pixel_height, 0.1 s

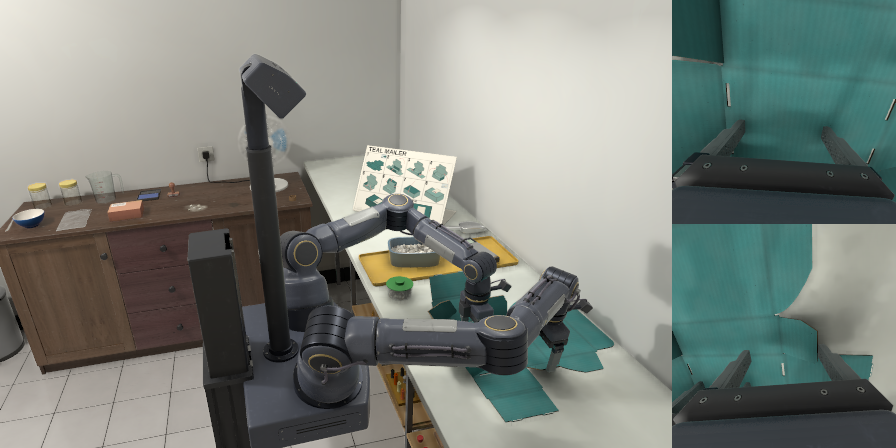R 486 877 1048, -2 99 13, 20 14 -97, 96. L 352 920 1180, 0 100 0, 22 0 -98, 110. Base. Camera 935, -2 43 90, 100 4 0

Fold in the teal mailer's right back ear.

R538344073507500502460 L472337003500501501501 B500500500
